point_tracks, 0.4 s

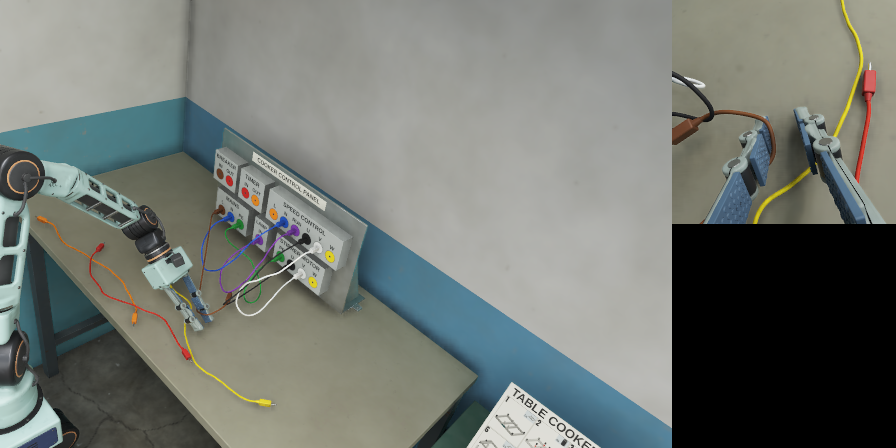R -338 237 1392, 47 86 21, -46 44 -77, 28. Base. Camera 1072, 20 -80 -57
0: (173.8, 277.7, 1.366)
1: (205.5, 312.5, 1.410)
2: (193.2, 323.4, 1.373)
base: (0.000, 0.000, 0.000)

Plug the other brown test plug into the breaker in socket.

0: (171.9, 283.4, 1.351)
1: (204.2, 318.3, 1.394)
2: (192.6, 329.1, 1.359)
